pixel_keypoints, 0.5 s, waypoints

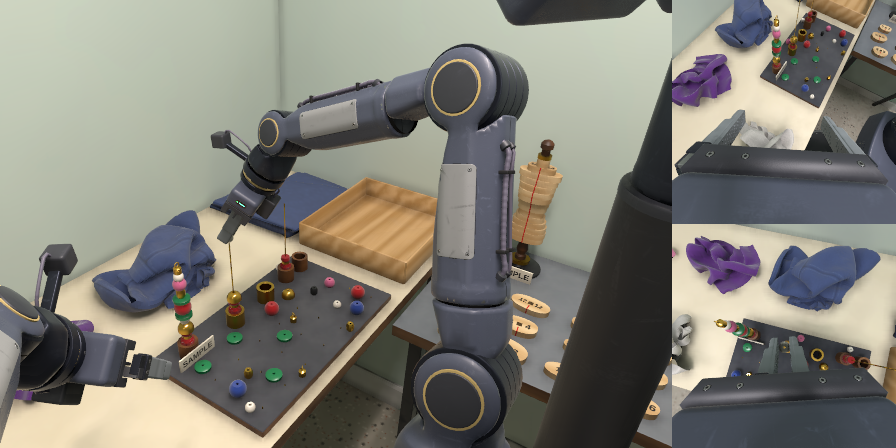R -187 14 929, -51 68 53, 24 -48 84, 15. L -258 162 619, 7 33 94, 99 9 -11, 110. Camera 1489, 3 -86 -51

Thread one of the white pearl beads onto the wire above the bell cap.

R424494542392567542398554536
